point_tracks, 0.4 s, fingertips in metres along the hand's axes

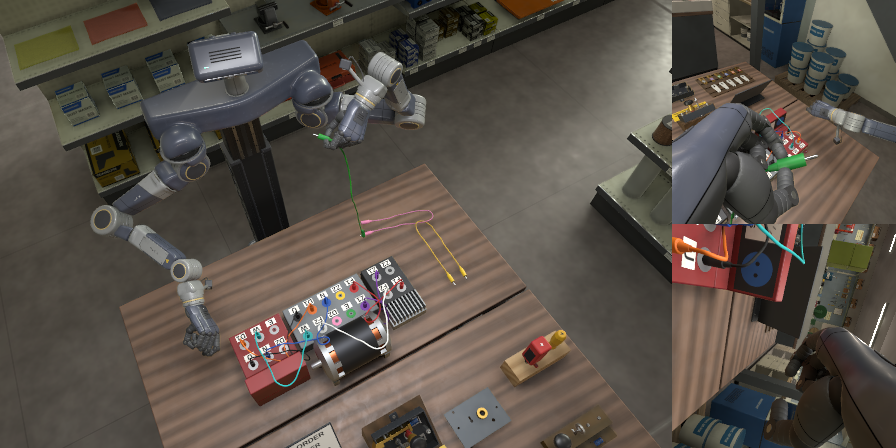R -393 366 1441, -36 93 6, 89 36 -29, 15, tips 17 26 107, 17 68 108, 6 43 74, -10 40 66, -22 39 60. L -29 -217 1338, -68 39 62, 1 -84 54, 2, tips 17 -34 107, 19 -56 108, 6 -45 63, -10 -43 56, -22 -42 51. Base. Camera 1587, -5 -54 -84
0: (210.6, 313.4, 1.434)
1: (190.9, 349.9, 1.446)
2: (200.9, 355.2, 1.436)
3 thumb: (0.017, 0.026, 0.107)
4 index: (0.017, 0.068, 0.108)
5 middle: (0.006, 0.043, 0.074)
6 ring: (-0.010, 0.040, 0.066)
7 little: (-0.022, 0.039, 0.060)
10: (355.9, 116.7, 1.263)
11: (323.9, 137.4, 1.344)
12: (323.7, 143.6, 1.332)
13 thumb: (0.017, -0.034, 0.107)
14 index: (0.019, -0.056, 0.108)
15 middle: (0.006, -0.045, 0.063)
16 ring: (-0.010, -0.043, 0.056)
17 little: (-0.022, -0.042, 0.051)
base: (0.000, 0.000, 0.000)

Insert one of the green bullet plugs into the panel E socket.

0: (210.4, 313.6, 1.434)
1: (190.8, 350.2, 1.446)
2: (200.7, 355.4, 1.436)
3 thumb: (0.017, 0.026, 0.106)
4 index: (0.018, 0.068, 0.108)
5 middle: (0.006, 0.044, 0.075)
7 little: (-0.021, 0.039, 0.060)
10: (303.7, 133.7, 1.272)
11: (282.4, 147.5, 1.372)
12: (279.2, 152.9, 1.362)
13 thumb: (0.018, -0.045, 0.101)
14 index: (0.021, -0.045, 0.102)
15 middle: (0.006, -0.044, 0.063)
16 ring: (-0.011, -0.042, 0.056)
17 little: (-0.021, -0.042, 0.051)
